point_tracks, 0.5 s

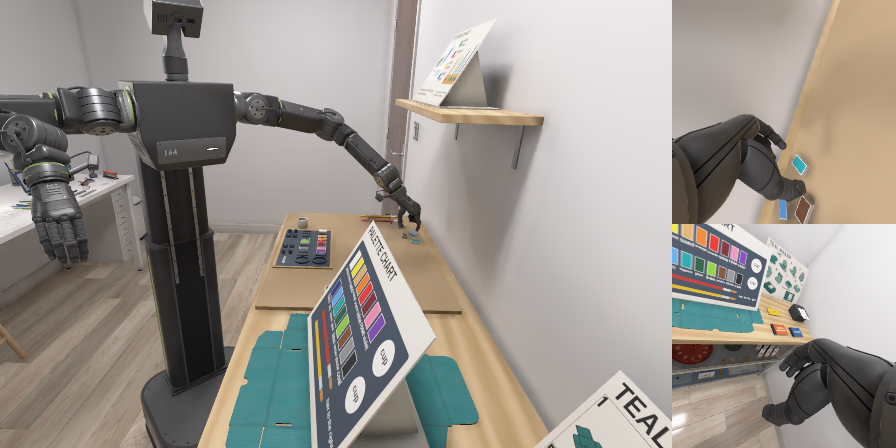R -449 44 649, -3 93 36, 66 29 -70, 47, tips 13 9 104, 18 69 105, 3 69 105, -11 69 102, -23 71 92. L 263 9 1345, 6 84 54, -86 -23 45, 30, tips 13 -10 105, 13 -69 106, 6 -37 62, -8 -33 55, -18 -33 50. Base. Camera 563, 3 -93 -36
0: (59.6, 180.9, 0.606)
1: (72.5, 242.2, 0.672)
2: (79.2, 255.1, 0.625)
3: (0.013, 0.009, 0.104)
4: (0.018, 0.069, 0.105)
5: (0.003, 0.069, 0.105)
6: (-0.011, 0.069, 0.102)
7: (-0.023, 0.071, 0.092)
10: (410.1, 196.2, 1.281)
11: (401.8, 224.0, 1.356)
12: (415.1, 227.3, 1.334)
13: (0.013, -0.010, 0.105)
14: (0.013, -0.069, 0.106)
15: (0.006, -0.037, 0.062)
16: (-0.008, -0.033, 0.055)
17: (-0.018, -0.033, 0.050)
base: (0.000, 0.000, 0.000)

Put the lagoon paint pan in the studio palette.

0: (59.6, 181.2, 0.605)
1: (72.7, 242.4, 0.672)
2: (79.3, 255.4, 0.625)
3: (0.012, 0.010, 0.104)
6: (-0.010, 0.069, 0.102)
7: (-0.023, 0.070, 0.091)
10: (418.7, 201.8, 1.294)
11: (408.8, 229.0, 1.369)
12: (422.8, 230.8, 1.357)
14: (0.013, -0.068, 0.106)
15: (0.006, -0.037, 0.061)
17: (-0.018, -0.033, 0.049)
